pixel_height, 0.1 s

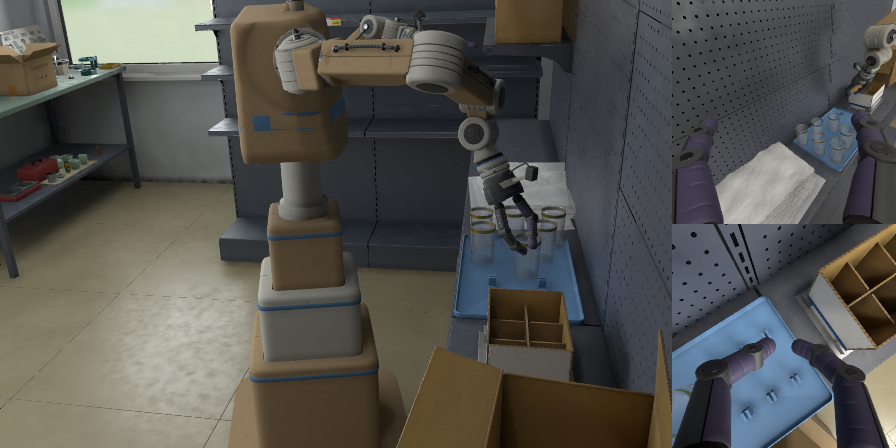R 339 569 1228, 34 86 -39, -75 0 -67, 15, tips 0 -16 146, 0 15 147. L 291 298 1869, 58 13 -80, -81 11 -57, 126, tips 0 75 146, 0 -74 147. Base. Camera 723, -2 38 92, 100 5 0

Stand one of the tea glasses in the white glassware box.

R525236154500481499499i500500500 L451051425 B500500500
